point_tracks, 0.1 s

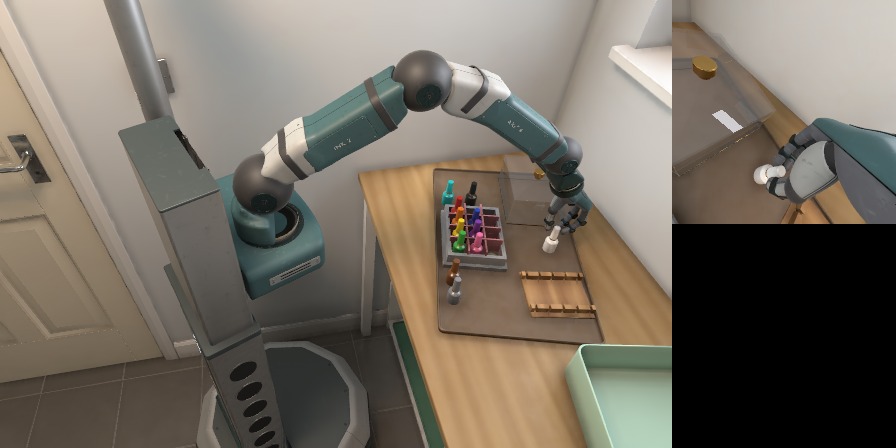R 517 5 1141, -18 71 68, 97 4 22, 18, tips 15 29 124, 21 60 125, 5 64 125. Base. Camera 908, -2 -70 -71
0: (582.9, 186.1, 1.060)
1: (548.6, 224.8, 1.137)
2: (562.9, 225.5, 1.145)
3: (0.015, 0.029, 0.124)
4: (0.021, 0.060, 0.125)
5: (0.005, 0.064, 0.125)
base: (0.000, 0.000, 0.000)

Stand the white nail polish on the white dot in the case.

0: (582.5, 186.8, 1.061)
1: (549.7, 225.4, 1.139)
2: (561.2, 225.9, 1.146)
3: (0.015, 0.033, 0.124)
4: (0.021, 0.057, 0.126)
5: (0.004, 0.059, 0.125)
